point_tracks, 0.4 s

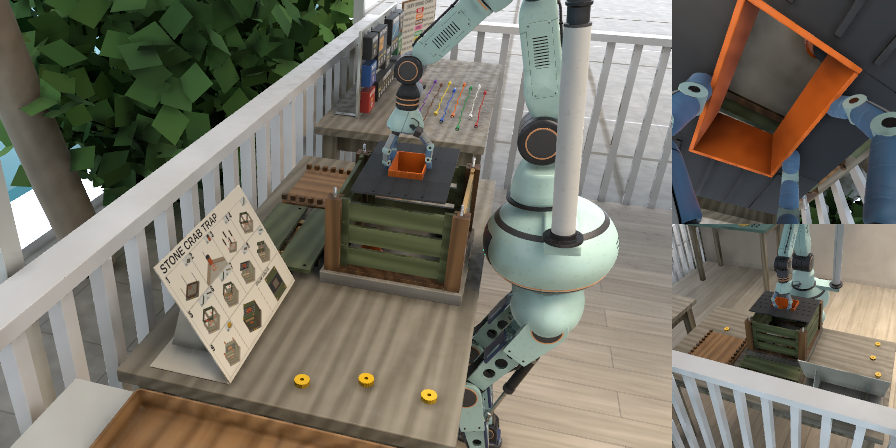R 176 -167 1711, -4 88 47, -96 -16 22, 92, tips 0 -71 145, 35 29 147, -35 29 146. Base. Camera 951, 3 -88 -47
0: (404.9, 117.3, 1.655)
1: (421.8, 163.4, 1.699)
2: (380.4, 157.7, 1.723)
3: (0.000, -0.071, 0.145)
4: (0.035, 0.029, 0.147)
5: (-0.035, 0.029, 0.146)
base: (0.000, 0.000, 0.000)

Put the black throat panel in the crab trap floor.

0: (403.9, 125.5, 1.665)
1: (418.1, 170.6, 1.711)
2: (382.3, 165.7, 1.732)
3: (0.000, -0.041, 0.146)
4: (0.025, 0.008, 0.143)
5: (-0.022, 0.007, 0.141)
